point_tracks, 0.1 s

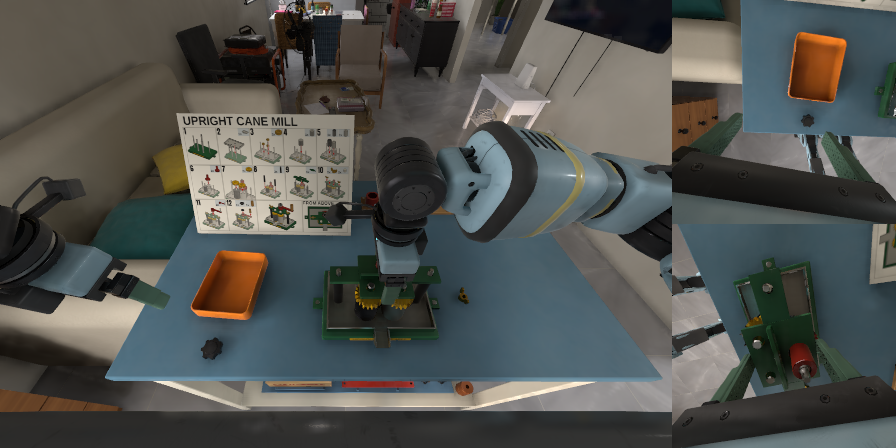R 86 87 425, 3 66 75, 1 -75 66, 84. L -311 100 348, 2 54 84, 98 14 -11, 110. Base. Head 0 48. Camera 511, 0 -67 -74
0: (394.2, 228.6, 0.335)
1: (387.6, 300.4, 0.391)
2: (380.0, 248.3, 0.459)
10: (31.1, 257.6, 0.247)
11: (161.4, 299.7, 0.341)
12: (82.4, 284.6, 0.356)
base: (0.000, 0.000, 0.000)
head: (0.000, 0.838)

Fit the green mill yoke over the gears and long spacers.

0: (393.9, 228.2, 0.334)
1: (386.9, 297.2, 0.393)
2: (380.1, 250.2, 0.455)
10: (30.8, 257.7, 0.247)
11: (161.4, 299.8, 0.341)
12: (82.3, 284.7, 0.355)
